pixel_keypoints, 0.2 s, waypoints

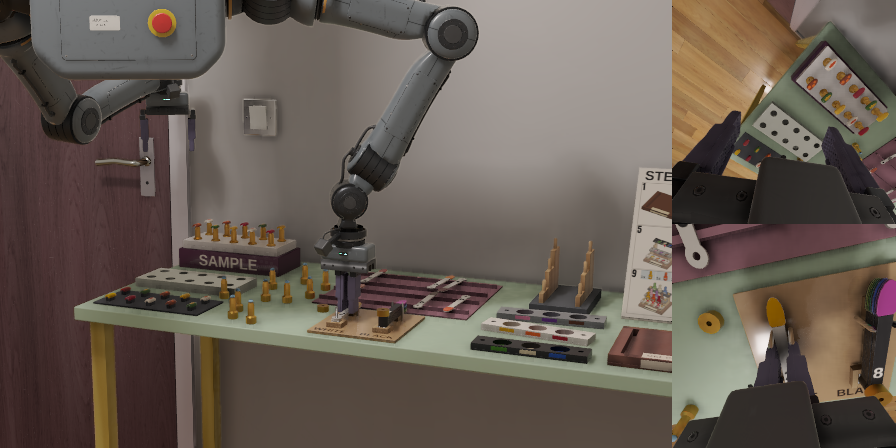R 23 158 2102, -1 98 19, 92 8 -38, 12. L -384 -179 2493, 0 98 19, 99 -2 12, 94. Base. Camera 582, 0 -98 -19

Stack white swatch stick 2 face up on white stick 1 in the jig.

R511531500501619501520622499 L332304500 B500500499
